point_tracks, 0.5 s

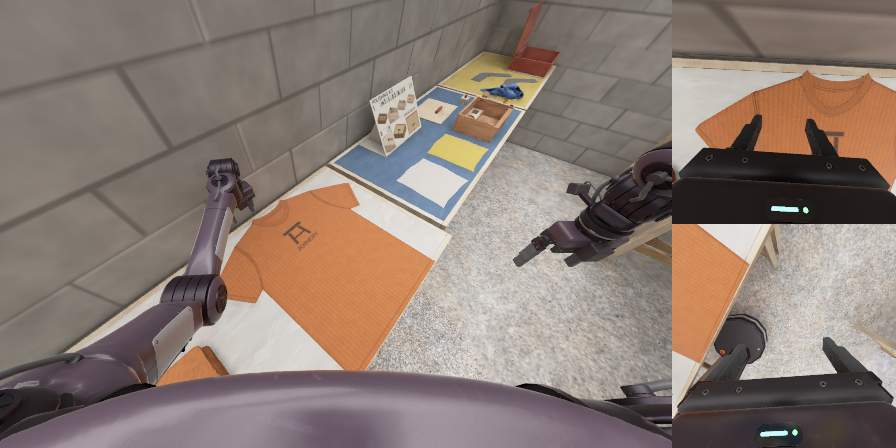R 483 84 515, 0 61 79, 100 0 0, 110. L -334 -35 802, -10 54 84, 68 -58 45, 62. Base. Head 0 52. Camera 770, 0 -61 -79
0: (592.4, 228.8, 0.420)
1: (516.7, 259.7, 0.515)
2: (573.2, 259.8, 0.515)
10: (232.3, 191.0, 0.702)
11: (251.6, 206.8, 0.821)
12: (231.7, 219.7, 0.784)
base: (0.000, 0.000, 0.000)
head: (0.001, 0.909)

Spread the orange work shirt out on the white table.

0: (592.5, 228.9, 0.420)
1: (516.7, 259.7, 0.515)
2: (573.3, 259.8, 0.515)
10: (228.4, 188.9, 0.708)
11: (247.5, 204.7, 0.827)
12: (228.8, 217.4, 0.790)
head: (-0.002, 0.910)
